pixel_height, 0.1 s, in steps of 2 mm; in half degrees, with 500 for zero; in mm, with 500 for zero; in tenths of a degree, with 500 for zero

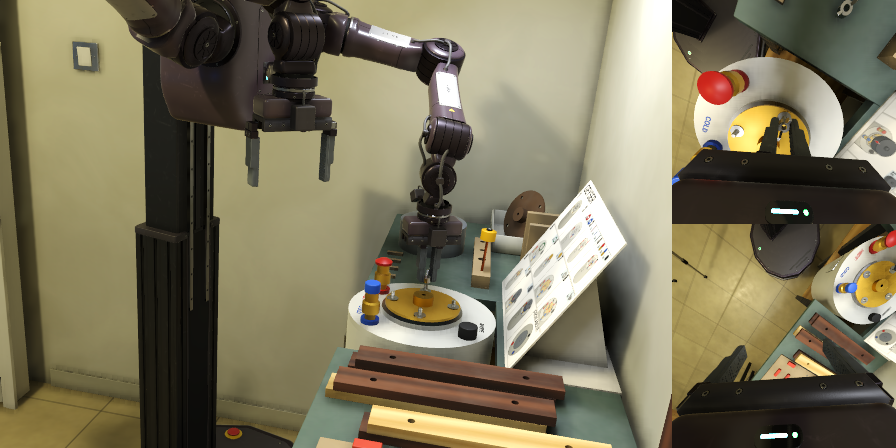R -54 272 1044, 0 100 -1, 88 1 48, 110. L 220 534 1317, 0 100 0, 98 0 19, 15. Base. Camera 1430, 2 31 95, 100 -6 0

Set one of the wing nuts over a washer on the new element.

R289174579 L425275447500500500485 B500500500
